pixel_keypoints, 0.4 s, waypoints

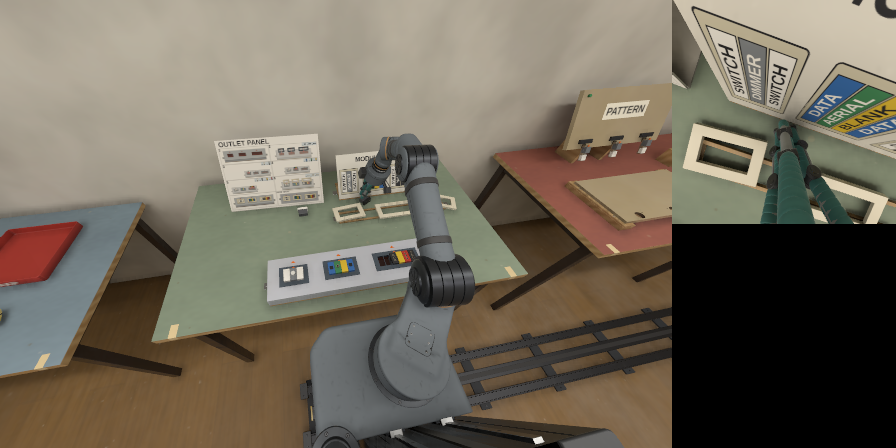R 127 -137 1042, -21 42 88, 31 -82 47, 8. Base. Camera 761, 0 -63 -78

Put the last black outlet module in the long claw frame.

R538430499528459496530449503 B500500500
